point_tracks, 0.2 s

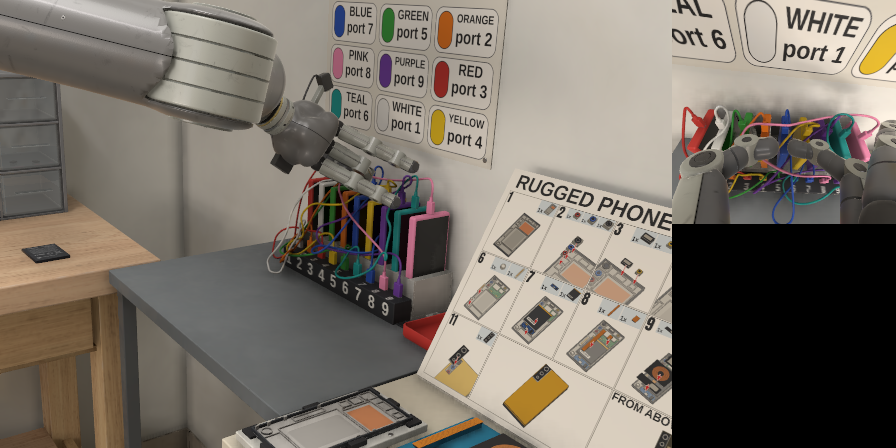R 35 -80 1239, 67 44 60, 59 19 -79, 9, tips 0 -18 157, 30 122 160, 0 14 159, -30 119 162. Base. Camera 473, 4 -96 -29
0: (305.6, 136.5, 1.167)
1: (350.8, 172.8, 1.251)
2: (361.6, 175.3, 1.228)
3: (0.000, -0.018, 0.157)
4: (0.030, 0.122, 0.160)
5: (0.000, 0.014, 0.159)
6: (-0.030, 0.119, 0.162)
base: (0.000, 0.000, 0.000)

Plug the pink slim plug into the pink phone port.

0: (292.2, 134.0, 1.171)
1: (338.1, 170.4, 1.255)
2: (349.1, 172.8, 1.231)
3: (0.000, -0.018, 0.158)
4: (0.030, 0.125, 0.157)
5: (0.000, 0.016, 0.160)
6: (-0.030, 0.125, 0.157)
